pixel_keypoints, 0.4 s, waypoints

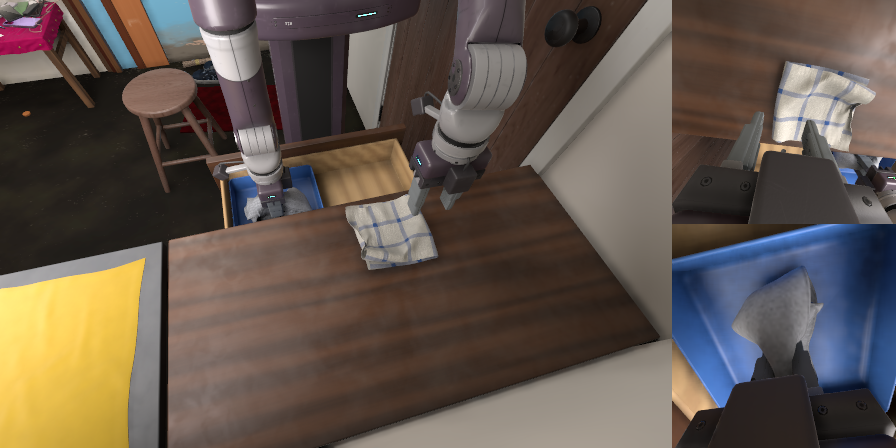R -141 -41 737, -2 50 86, 25 84 -48, 21. L 160 -37 532, -2 55 84, -97 18 -14, 49. Base. Camera 643, 2 -51 -86

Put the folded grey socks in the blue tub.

R431424497437457504441488491 L616387500 B500500500
